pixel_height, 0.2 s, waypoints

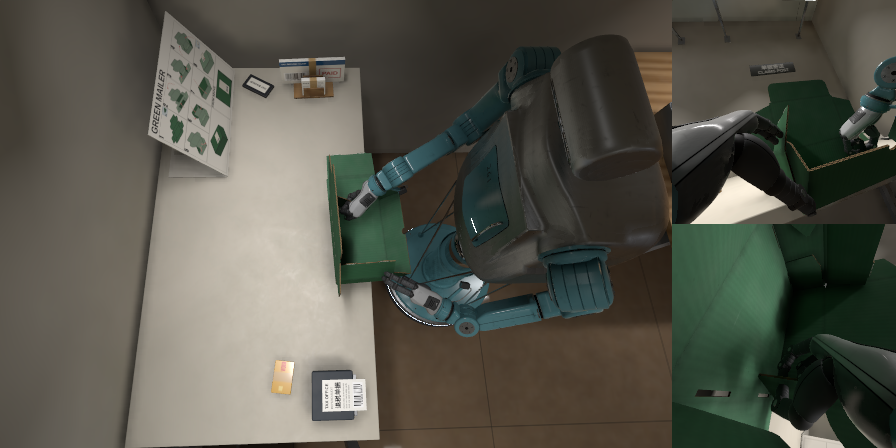R 56 1191 460, -56 78 29, -47 -1 -88, 0, tips 15 34 106, 22 48 106, 6 48 64. L 208 1145 223, -66 46 60, 62 78 8, 95, tips 15 8 124, 19 -103 124, 4 -101 126. Base. Camera 1218, 3 95 32, 100 -3 0

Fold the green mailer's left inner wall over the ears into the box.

R342205016499500499500t503510495i498496498m500497500 L396276072499501500494t500497500i502508501m500503500 B500500500
